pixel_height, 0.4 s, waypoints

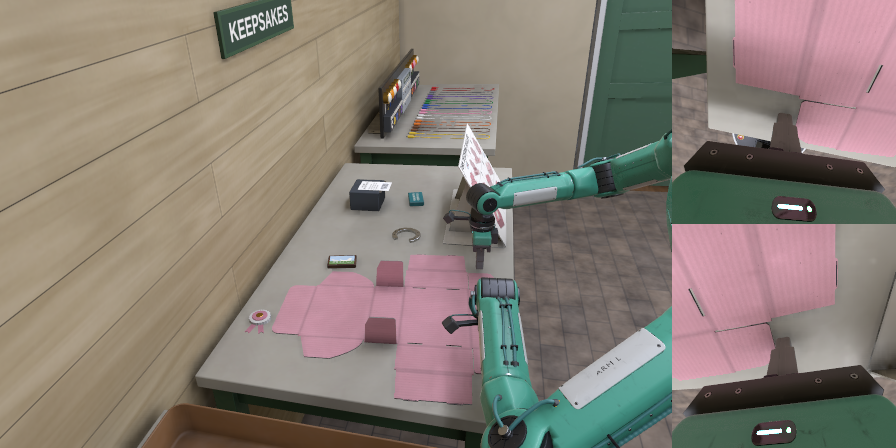R 349 838 1289, 0 100 0, 19 0 98, 0. L 267 840 855, 0 100 0, 19 0 98, 0. Base. Camera 861, -4 46 89, 100 8 0

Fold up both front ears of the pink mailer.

R478267009501500500501 L489378009500500500501 B500500500
